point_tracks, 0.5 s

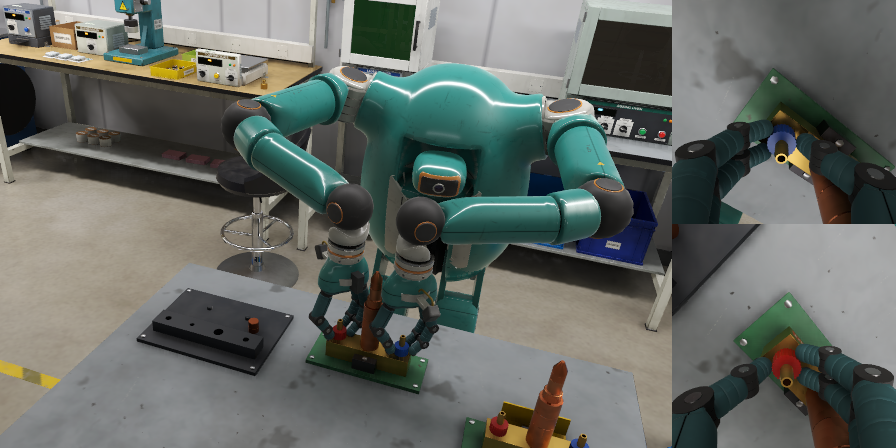R 5 179 985, -7 88 47, 82 -22 53, 20, tips 0 -19 145, 12 18 146, -12 18 146. L 109 201 958, -7 88 47, -96 8 -28, 20, tips 0 19 145, 12 -18 147, -12 -18 147. Base. Camera 681, 6 -88 -47
0: (343.1, 268.6, 0.929)
1: (328.1, 330.8, 0.975)
2: (347.1, 323.5, 0.996)
3: (0.000, -0.019, 0.145)
4: (0.012, 0.018, 0.146)
5: (-0.012, 0.018, 0.146)
10: (409.4, 283.9, 0.901)
11: (389.1, 344.8, 0.952)
12: (411.0, 341.5, 0.963)
13: (0.000, 0.019, 0.145)
14: (0.012, -0.018, 0.147)
15: (-0.012, -0.018, 0.147)
base: (0.000, 0.000, 0.000)

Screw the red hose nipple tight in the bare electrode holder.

0: (344.3, 268.9, 0.928)
1: (338.3, 336.6, 0.963)
2: (339.2, 319.2, 1.005)
3: (0.000, -0.023, 0.145)
4: (0.012, 0.022, 0.146)
5: (-0.012, 0.021, 0.146)
10: (409.8, 284.6, 0.900)
11: (397.0, 352.6, 0.937)
12: (403.8, 335.5, 0.977)
13: (0.000, 0.022, 0.145)
14: (0.012, -0.022, 0.147)
15: (-0.012, -0.022, 0.147)
